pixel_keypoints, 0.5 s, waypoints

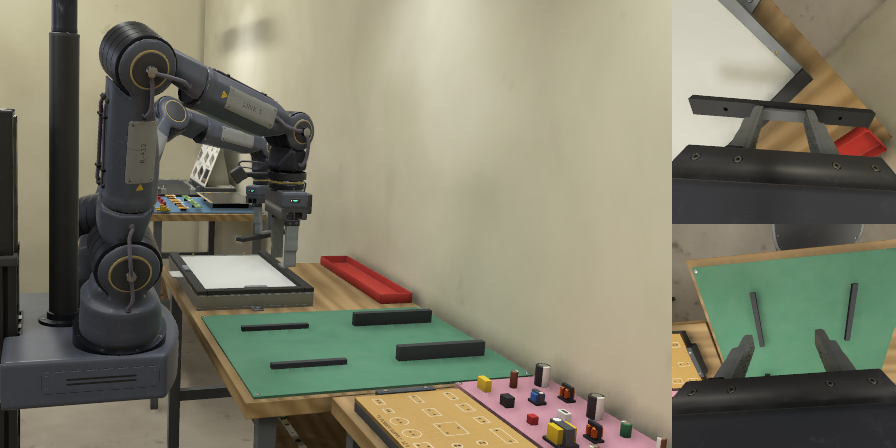R -95 56 1407, -6 99 16, -34 -16 93, 72. L -193 13 2145, 1 99 11, 54 -10 84, 49. Base. Camera 465, 6 -99 -15

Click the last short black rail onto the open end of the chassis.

R450446500454553500440538500 L391435501401500491380500507 B500500500
